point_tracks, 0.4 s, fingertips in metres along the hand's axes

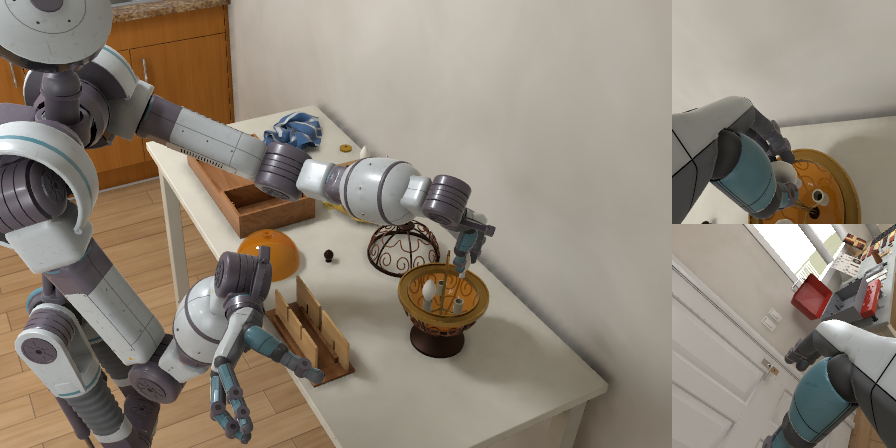R -84 261 1163, 68 62 -39, -70 41 -58, 119, tips 21 -14 152, 30 130 154, 6 130 155. L 291 81 1771, -3 81 59, -50 50 -71, 23, tips 22 -36 153, 34 -79 154, 8 -80 154. Base. Camera 1379, 2 -80 -59
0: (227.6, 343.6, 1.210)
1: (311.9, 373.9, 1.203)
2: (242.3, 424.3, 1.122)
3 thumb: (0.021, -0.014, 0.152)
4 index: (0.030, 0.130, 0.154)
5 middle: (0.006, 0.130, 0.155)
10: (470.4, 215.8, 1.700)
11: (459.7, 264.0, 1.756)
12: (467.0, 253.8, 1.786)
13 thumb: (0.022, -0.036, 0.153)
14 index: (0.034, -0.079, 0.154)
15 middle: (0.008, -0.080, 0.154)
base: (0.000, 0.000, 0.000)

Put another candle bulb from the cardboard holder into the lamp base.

0: (227.7, 343.0, 1.210)
1: (312.1, 373.1, 1.203)
2: (242.5, 423.5, 1.122)
10: (467.2, 234.4, 1.730)
11: (458.4, 279.6, 1.790)
12: (463.3, 272.8, 1.811)
13 thumb: (0.022, -0.046, 0.150)
14 index: (0.033, -0.074, 0.153)
15 middle: (0.008, -0.075, 0.152)
